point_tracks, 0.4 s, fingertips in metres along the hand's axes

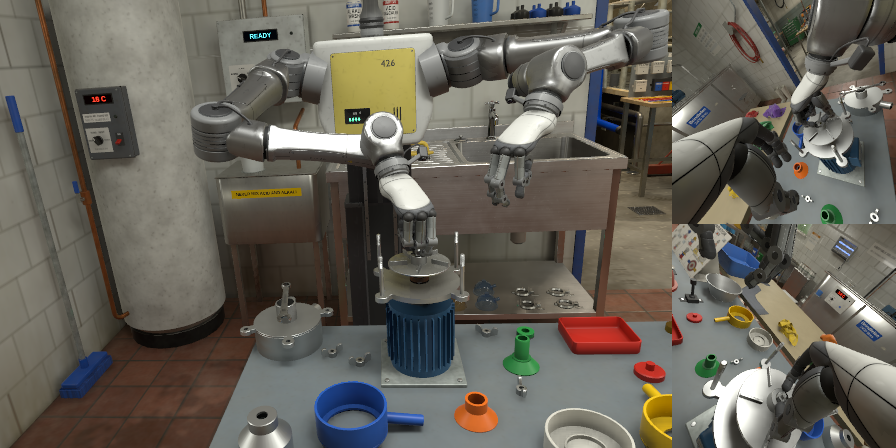R 153 53 920, 7 94 33, 33 29 -90, 8, tips 17 33 122, 18 67 123, 7 47 74, -11 44 66. L 313 -54 889, 7 94 33, 77 -26 59, 40, tips 14 -23 134, 26 -78 135, 7 -79 135, -11 -43 71. Base. Camera 602, -7 -94 -32
0: (415.7, 189.5, 0.881)
1: (413.5, 249.1, 0.933)
2: (420.6, 254.2, 0.908)
3 thumb: (0.017, 0.033, 0.122)
4 index: (0.018, 0.067, 0.123)
5 middle: (0.007, 0.047, 0.074)
6 ring: (-0.011, 0.044, 0.066)
10: (511.9, 126.2, 0.850)
11: (518.0, 189.6, 0.907)
12: (499.3, 197.1, 0.872)
13 thumb: (0.014, -0.023, 0.134)
14 index: (0.026, -0.078, 0.135)
15 middle: (0.007, -0.079, 0.135)
16 ring: (-0.011, -0.043, 0.071)
base: (0.000, 0.000, 0.000)

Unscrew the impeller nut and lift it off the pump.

0: (416.6, 189.3, 0.882)
1: (418.1, 248.6, 0.934)
2: (417.5, 254.4, 0.908)
4 index: (0.018, 0.068, 0.123)
10: (512.8, 126.2, 0.849)
11: (518.8, 189.7, 0.906)
12: (500.0, 197.2, 0.871)
13 thumb: (0.014, -0.022, 0.134)
